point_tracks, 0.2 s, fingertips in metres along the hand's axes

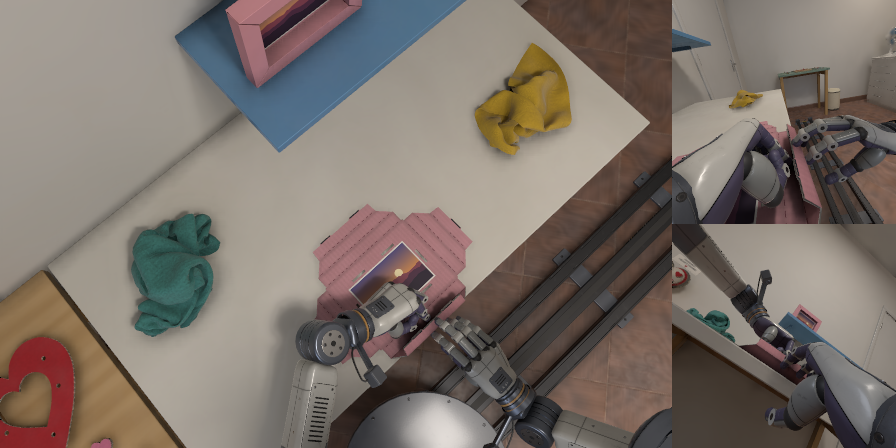R 203 222 1027, -63 -48 61, -34 -54 -77, 74, tips 15 9 125, 22 85 125, 4 110 126, -14 86 122, -28 86 109. L 162 175 1011, 59 30 75, -58 81 13, 0, tips 21 -44 80, 17 -51 125, 6 -44 74, -10 -40 66, -23 -39 60. Base. Camera 1816, 0 -24 -97
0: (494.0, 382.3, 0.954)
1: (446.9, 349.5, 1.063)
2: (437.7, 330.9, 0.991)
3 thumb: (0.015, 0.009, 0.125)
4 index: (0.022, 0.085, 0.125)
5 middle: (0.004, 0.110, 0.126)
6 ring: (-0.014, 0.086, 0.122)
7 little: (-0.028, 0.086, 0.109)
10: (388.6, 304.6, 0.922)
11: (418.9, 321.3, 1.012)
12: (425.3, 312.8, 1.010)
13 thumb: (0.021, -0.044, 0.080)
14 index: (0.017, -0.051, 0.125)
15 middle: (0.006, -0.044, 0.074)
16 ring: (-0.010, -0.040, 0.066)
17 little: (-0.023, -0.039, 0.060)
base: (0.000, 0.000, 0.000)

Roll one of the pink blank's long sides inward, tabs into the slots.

0: (500.8, 387.5, 0.963)
1: (453.3, 354.9, 1.070)
2: (444.3, 338.8, 1.007)
3 thumb: (0.015, 0.011, 0.125)
4 index: (0.025, 0.106, 0.122)
5 middle: (0.007, 0.074, 0.122)
6 ring: (-0.016, 0.107, 0.118)
7 little: (-0.028, 0.083, 0.109)
10: (389.7, 306.1, 0.938)
11: (418.1, 322.9, 1.029)
12: (424.4, 314.5, 1.027)
14 index: (0.013, -0.064, 0.127)
17 little: (-0.022, -0.039, 0.061)
